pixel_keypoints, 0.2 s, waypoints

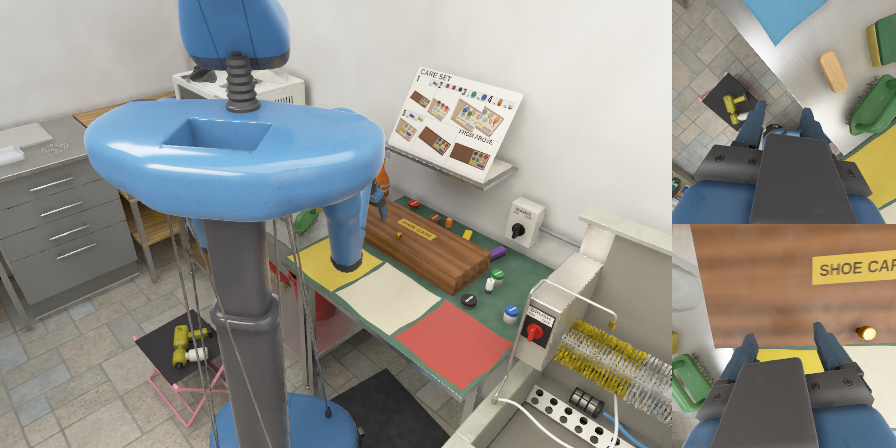R 141 -44 1782, 23 63 74, 76 36 -54, 80. L -347 -109 1861, 6 59 81, 99 9 -14, 50. Base. Camera 1949, 0 -83 -56

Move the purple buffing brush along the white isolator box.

R530447499525474499547487499 L402425500417458500400456500 B526462530
